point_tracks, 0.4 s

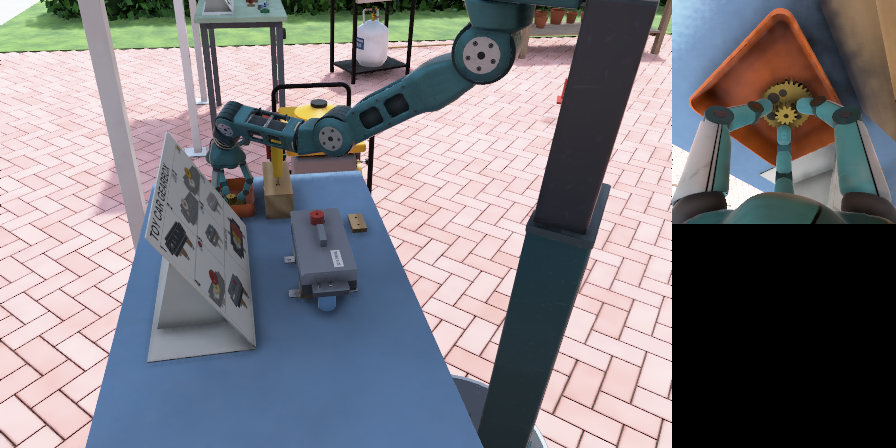R -277 -76 1406, -1 85 53, 54 45 -71, 34, tips 0 -25 152, 23 13 153, -22 13 153. Base. Camera 727, 1 -84 -54
0: (224.4, 151.6, 1.342)
1: (224.8, 189.5, 1.425)
2: (233.2, 198.2, 1.387)
3: (0.000, -0.025, 0.152)
4: (0.023, 0.013, 0.153)
5: (-0.022, 0.013, 0.153)
base: (0.000, 0.000, 0.000)

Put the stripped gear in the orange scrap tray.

0: (222.6, 131.9, 1.313)
1: (222.6, 171.3, 1.399)
2: (232.2, 180.6, 1.355)
3: (0.000, -0.029, 0.153)
4: (0.025, 0.014, 0.153)
5: (-0.025, 0.015, 0.153)
